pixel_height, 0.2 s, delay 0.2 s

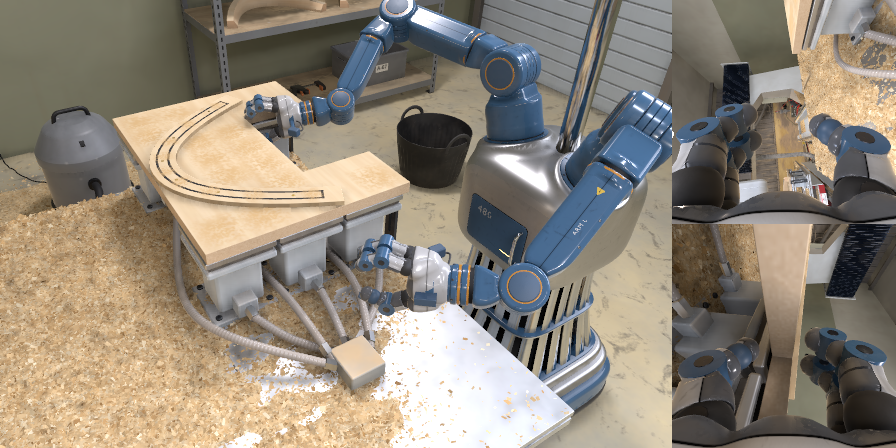R -197 654 1287, -98 12 -17, -12 -99 -2, 41, tips 0 -35 116, 16 28 116, -15 28 115. L 58 586 649, -97 10 23, 10 99 -2, 47, tips 0 36 116, 16 -34 117, -15 -34 117. Camera 855, 0 60 80, 100 -1 0

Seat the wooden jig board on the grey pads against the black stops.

R280103247500500500507t500500500i499506501m500506502 L371276269500500500501t500500500i500499500m500499500
